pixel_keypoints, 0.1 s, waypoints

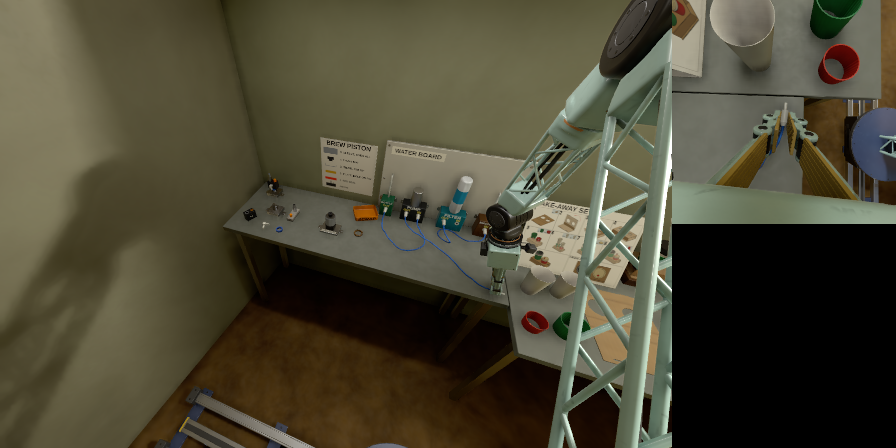R 588 233 913, 26 78 57, -43 62 -66, 13. Base. Camera 1588, 0 -72 -69

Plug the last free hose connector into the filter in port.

R663552482658582482659588490 B500500500
